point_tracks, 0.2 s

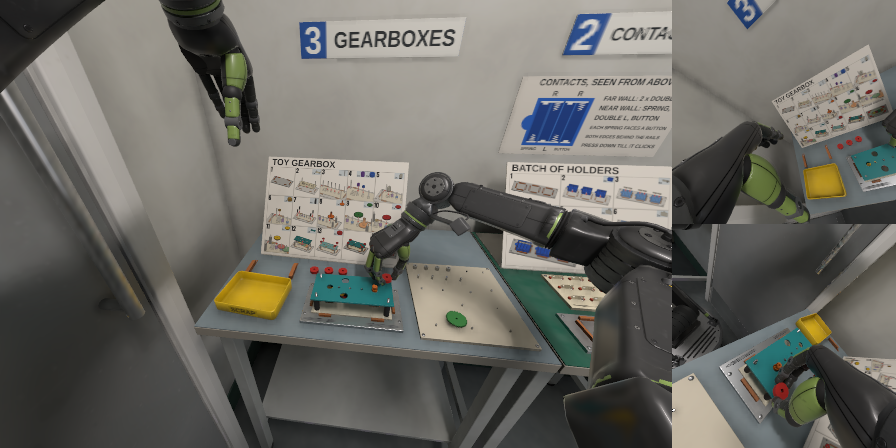R 119 123 563, 2 87 49, -97 14 -20, 16, tips 15 30 124, 24 61 125, 6 62 124, -10 43 56, -22 42 51. L -139 -142 368, 0 87 49, 10 49 -87, 96, tips 15 12 123, 21 -106 124, 4 -106 125, -13 -107 122, -28 -104 102. Base. Camera 446, 0 -87 -50
0: (390.6, 231.8, 0.504)
1: (393.2, 274.4, 0.567)
2: (378.6, 277.3, 0.559)
3: (0.015, 0.030, 0.124)
4: (0.024, 0.061, 0.125)
5: (0.006, 0.062, 0.124)
6: (-0.010, 0.043, 0.056)
7: (-0.022, 0.042, 0.051)
10: (225.7, 29.4, 0.309)
11: (232.9, 136.0, 0.317)
12: (251.0, 124.2, 0.418)
13: (0.015, 0.012, 0.123)
14: (0.021, -0.106, 0.124)
15: (0.004, -0.106, 0.125)
16: (-0.013, -0.107, 0.122)
17: (-0.028, -0.104, 0.102)
base: (0.000, 0.000, 0.000)

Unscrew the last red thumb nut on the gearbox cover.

0: (390.5, 231.8, 0.506)
1: (388.8, 273.9, 0.570)
2: (383.0, 278.2, 0.558)
3: (0.016, 0.045, 0.119)
4: (0.022, 0.052, 0.122)
5: (0.006, 0.055, 0.122)
10: (225.6, 29.8, 0.309)
11: (232.9, 136.1, 0.318)
12: (251.0, 124.4, 0.418)
